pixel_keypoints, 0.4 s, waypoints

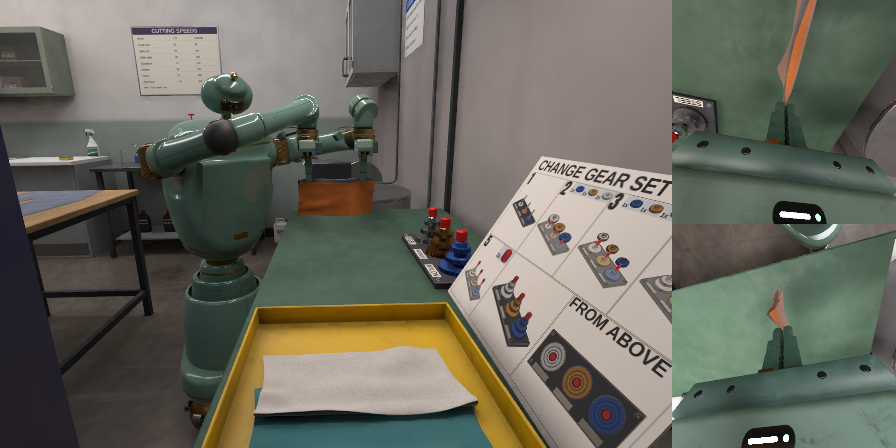R -87 -148 1170, 2 97 26, -3 -26 97, 2. L 88 -152 1179, 1 96 27, -4 -27 96, 2. Base. Camera 322, -1 -97 -26

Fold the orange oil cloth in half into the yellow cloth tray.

R472368485473427482473426490 L527367488527424484527425492 B500500501
